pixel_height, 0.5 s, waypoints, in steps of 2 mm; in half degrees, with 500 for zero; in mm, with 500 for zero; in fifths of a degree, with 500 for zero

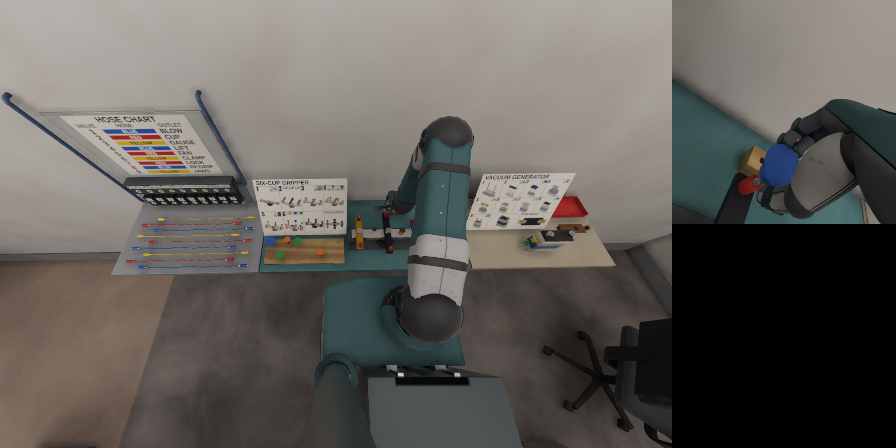R 246 889 558, 0 100 0, 17 0 99, 31, tips 15 22 124, 24 68 126, 6 68 125. Head 0 62. Camera 1037, 0 88 47, 100 0 0

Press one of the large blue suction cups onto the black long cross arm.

R387208071498489492485t500502500i500498500m500500500
